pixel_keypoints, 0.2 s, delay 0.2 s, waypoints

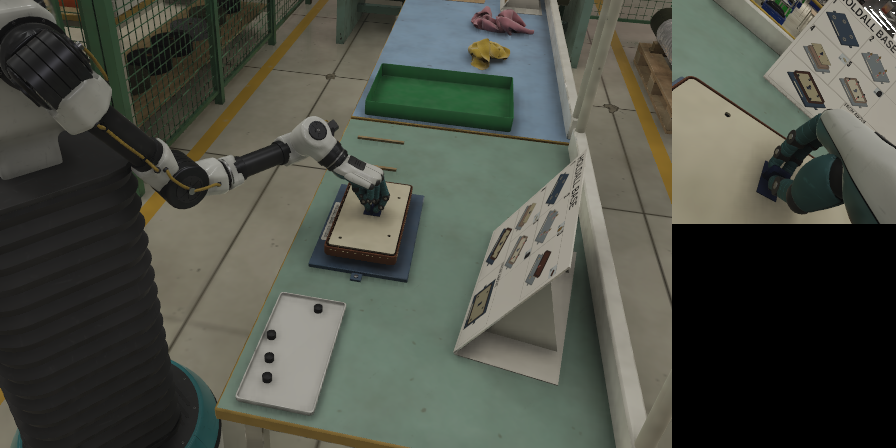R 86 -43 1457, 19 83 53, 95 -2 -31, 3, tips 15 37 124, 24 54 125, 6 55 125, -10 43 56, -22 41 51. Base. Camera 1687, 3 -81 -58

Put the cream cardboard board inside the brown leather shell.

R526412506532479505538479507t504521492i497489496m500492496r501499500l500500500 B500500500
